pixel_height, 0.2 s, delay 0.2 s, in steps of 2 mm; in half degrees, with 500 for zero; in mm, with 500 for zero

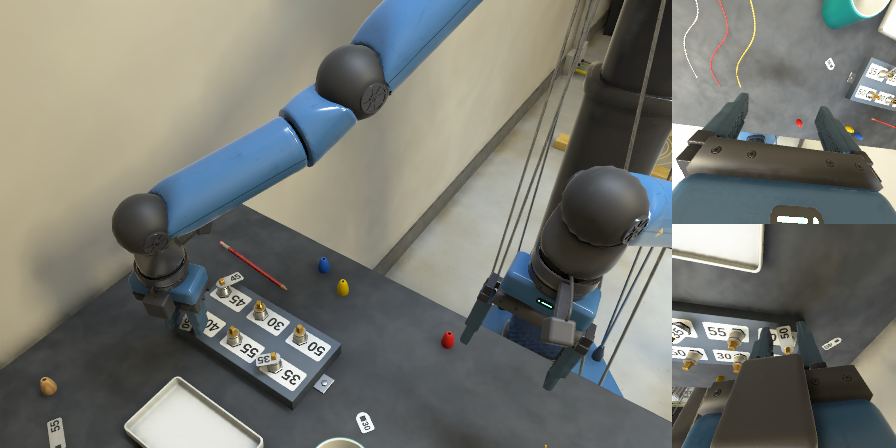R -224 700 544, 3 99 12, -96 0 26, 36. L 207 576 400, -20 98 -6, -85 -15 50, 94. Camera 1602, 0 68 73, 100 0 0

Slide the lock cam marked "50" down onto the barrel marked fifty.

R186319451500500500464 L510351513
